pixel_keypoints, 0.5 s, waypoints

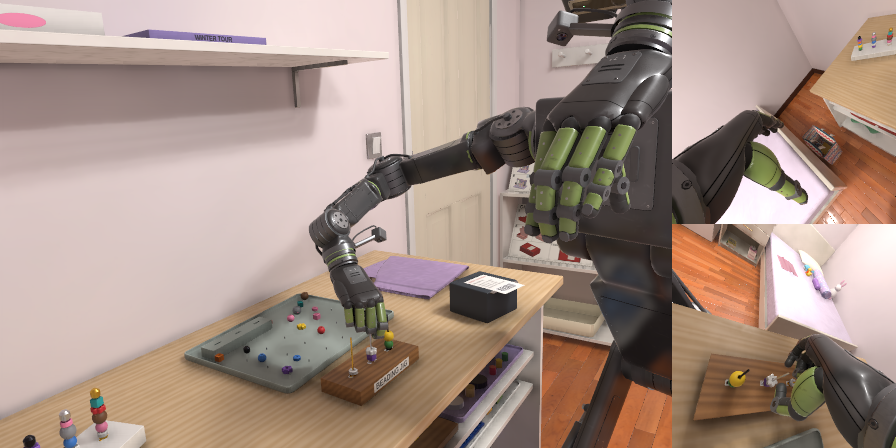R 63 212 987, 9 98 19, 43 13 -89, 16, tips 17 25 107, 17 68 108, 7 44 72, -10 41 63, -21 39 57. L 220 -11 468, 7 97 22, 84 -18 51, 96, tips 15 12 123, 21 -106 124, 4 -106 125, -13 -107 122, -28 -104 102. Base. Camera 511, -7 -97 -22

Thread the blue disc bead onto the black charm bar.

R518557503519644505528654500t500499500i500500500m500500501r500499502l500500502 L748273500780465500702497500 B500500500
